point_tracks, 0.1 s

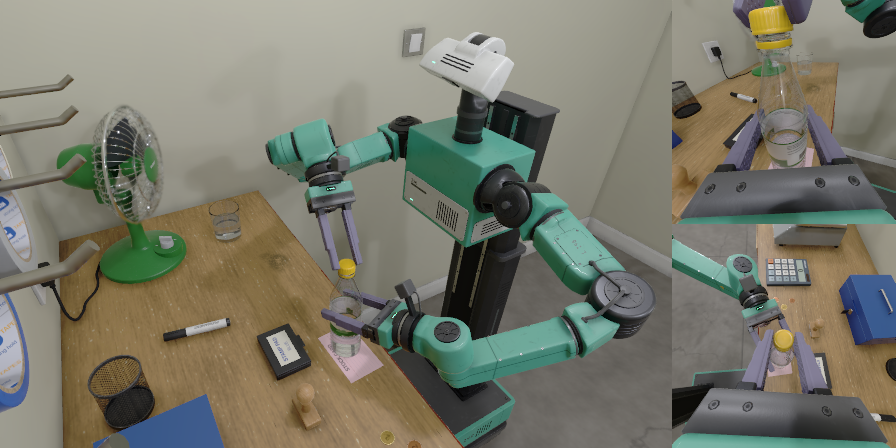R 18 64 748, 24 96 -16, -94 19 -29, 30. L 6 154 818, -77 -16 62, 62 -44 65, 57. Camera 701, 0 -82 -57
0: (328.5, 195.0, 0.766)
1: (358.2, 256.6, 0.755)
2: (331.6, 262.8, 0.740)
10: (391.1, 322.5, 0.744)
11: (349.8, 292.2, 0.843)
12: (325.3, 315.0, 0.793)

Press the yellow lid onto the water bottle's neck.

0: (335.5, 194.8, 0.770)
1: (349.9, 259.9, 0.750)
2: (338.8, 261.2, 0.747)
10: (391.0, 322.3, 0.744)
11: (348.8, 292.8, 0.841)
12: (326.1, 314.1, 0.794)
